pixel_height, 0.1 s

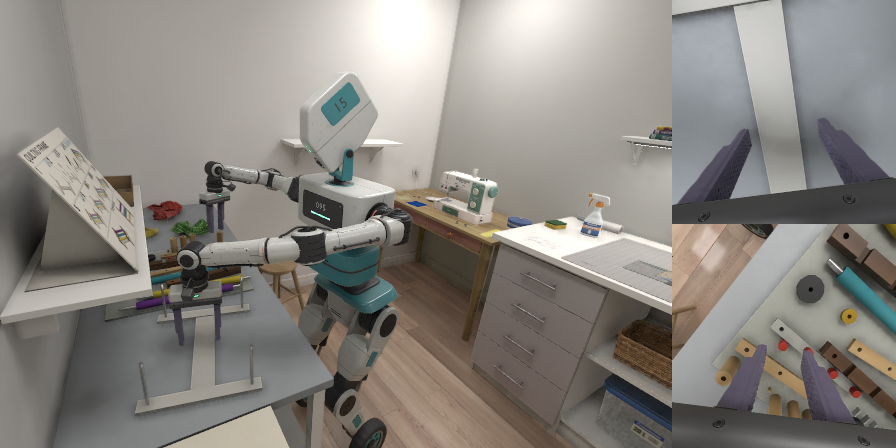R -486 572 1379, -1 100 -5, -46 -5 -89, 44. L -342 665 790, 0 100 0, -95 0 -32, 85. Base. Camera 709, 2 35 94, 100 -7 0

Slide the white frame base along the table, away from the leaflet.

R214225129501518500500 L199336044500500500500
